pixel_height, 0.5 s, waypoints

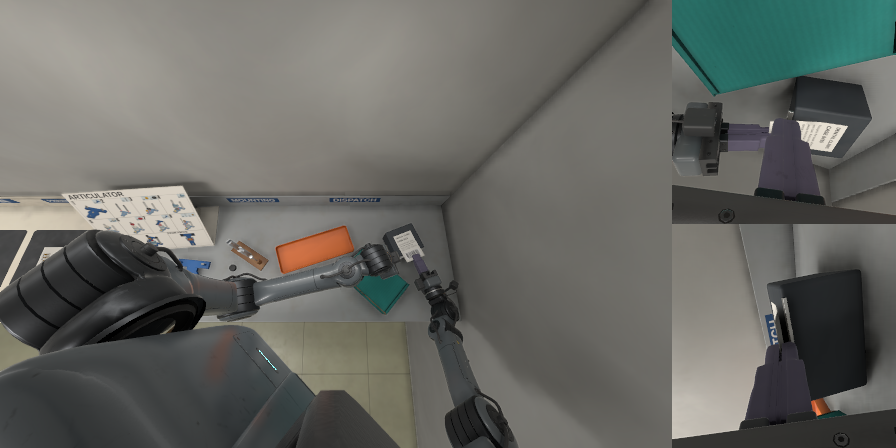R 307 865 182, -27 21 94, 8 98 -19, 0. L 186 780 148, 40 91 14, -33 0 94, 0. Base. Camera 952, 0 94 35, 100 0 0

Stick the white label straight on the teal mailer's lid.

R414263151499524500504 L390262172500500500502 B500500500
